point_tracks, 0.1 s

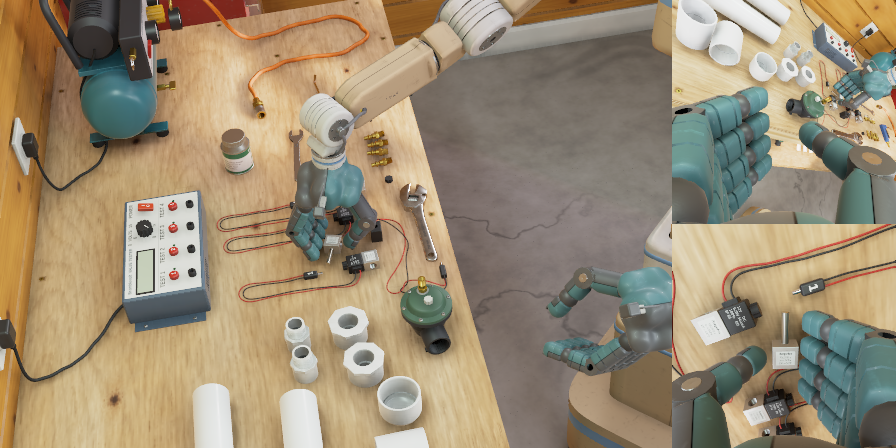R -6 22 2054, 4 75 66, -98 -9 16, 37, tips 0 -33 179, 43 29 183, 14 29 183, -14 29 183, -43 29 183. L 342 152 1621, -76 25 60, -19 -97 16, 32, tips 0 31 180, 43 -27 183, 14 -27 183, -14 -27 183, -43 -27 183. Camera 2359, -11 -72 -69
0: (329.2, 185.1, 1.974)
1: (346.8, 236.2, 2.049)
2: (317.0, 233.4, 2.058)
3: (0.000, -0.033, 0.179)
4: (0.043, 0.029, 0.183)
5: (0.014, 0.029, 0.183)
6: (-0.014, 0.029, 0.183)
7: (-0.043, 0.029, 0.183)
10: (643.4, 310.0, 1.548)
11: (563.9, 309.1, 1.625)
12: (571.7, 343.7, 1.617)
13: (0.000, 0.031, 0.180)
14: (0.043, -0.027, 0.183)
15: (0.014, -0.027, 0.183)
16: (-0.014, -0.027, 0.183)
17: (-0.043, -0.027, 0.183)

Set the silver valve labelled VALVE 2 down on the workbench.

0: (326.1, 169.0, 1.950)
1: (344.2, 221.3, 2.025)
2: (313.6, 218.5, 2.034)
3: (0.000, -0.033, 0.180)
4: (0.043, 0.030, 0.183)
5: (0.014, 0.030, 0.183)
6: (-0.014, 0.030, 0.183)
7: (-0.043, 0.030, 0.183)
10: (643.6, 309.6, 1.548)
11: (564.1, 308.7, 1.625)
12: (571.8, 343.1, 1.617)
13: (0.000, 0.030, 0.180)
14: (0.043, -0.026, 0.183)
16: (-0.014, -0.028, 0.183)
17: (-0.043, -0.026, 0.183)
